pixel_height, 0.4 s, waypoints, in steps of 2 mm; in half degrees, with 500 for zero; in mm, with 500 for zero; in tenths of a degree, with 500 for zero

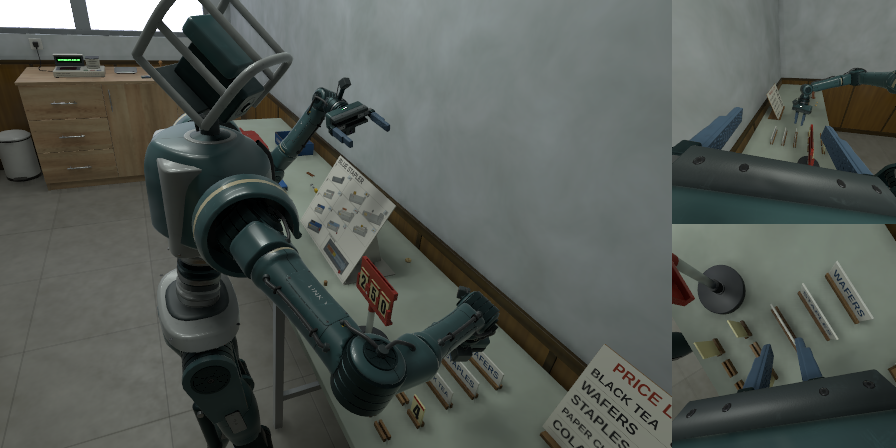R 293 702 675, -2 93 38, 100 -1 8, 32. L 109 346 1085, 57 18 -80, -82 25 -52, 110. Base. Camera 1658, 4 50 87, 100 -7 0

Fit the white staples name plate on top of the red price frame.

R471356457507463500500 L367133656 B500500500
